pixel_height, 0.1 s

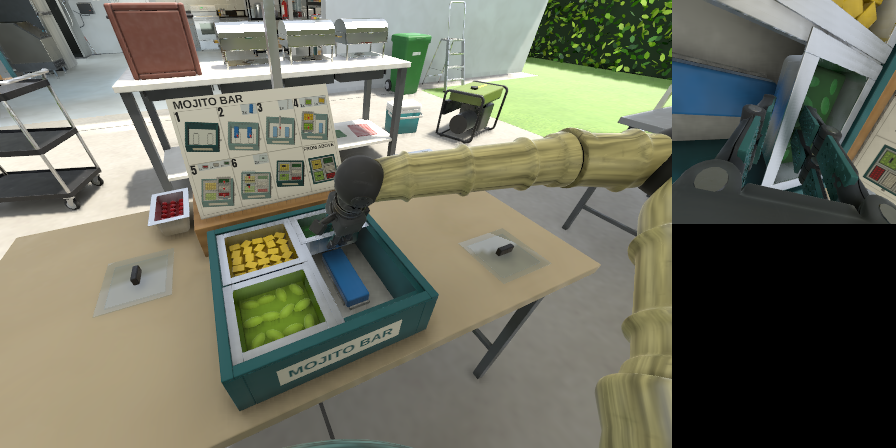R -3 444 507, -19 89 42, -34 -46 82, 30. Base. Head -8 39. Camera 537, 0 63 78, 100 0 0

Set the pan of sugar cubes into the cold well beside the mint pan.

R335229116500500500500 B500500500 E501500
